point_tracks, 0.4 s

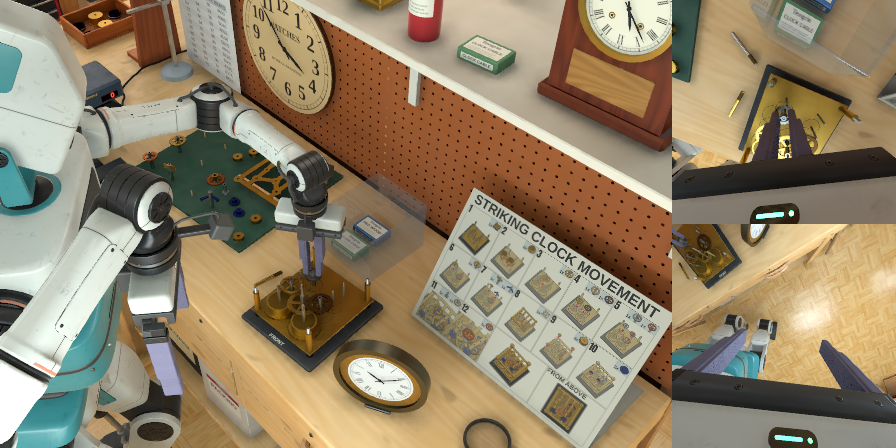R -212 155 969, 1 71 70, 10 70 -71, 128. L -47 89 1497, 1 71 70, 98 14 -17, 15. Base. Camera 1199, -1 -71 -70
0: (158.7, 280.8, 0.885)
1: (178.3, 297.3, 1.021)
2: (171.8, 388.3, 0.916)
10: (310.0, 224.8, 1.413)
11: (320.6, 267.7, 1.494)
12: (303.9, 265.0, 1.500)
base: (0.000, 0.000, 0.000)

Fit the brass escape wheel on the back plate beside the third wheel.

0: (158.8, 280.9, 0.885)
1: (178.4, 297.3, 1.021)
2: (172.0, 388.3, 0.916)
10: (294.5, 200.3, 1.407)
11: (308.4, 245.0, 1.487)
12: (287.0, 241.7, 1.495)
